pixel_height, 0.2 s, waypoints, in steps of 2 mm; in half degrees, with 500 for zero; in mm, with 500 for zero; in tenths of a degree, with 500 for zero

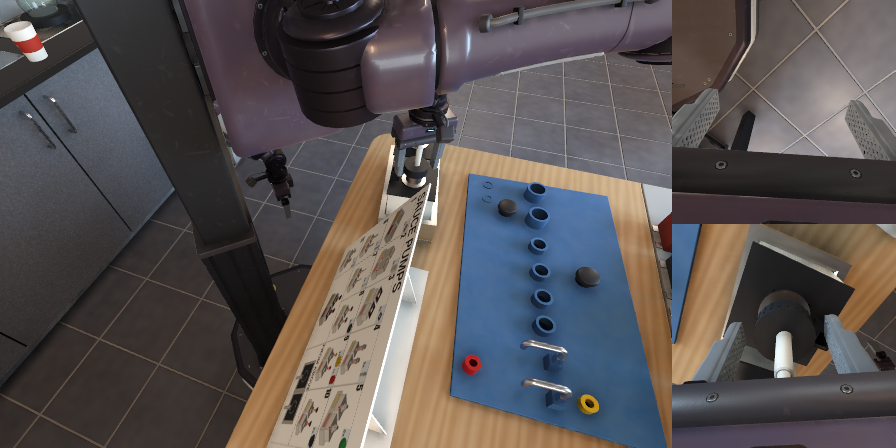R 153 518 564, 0 100 0, -97 0 -25, 68. L -214 935 842, 0 100 0, -36 0 93, 110. Base. Camera 1478, -2 78 62, 100 3 0

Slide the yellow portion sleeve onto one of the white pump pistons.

R417155492500500500500 L282202272500500500500 B500500500
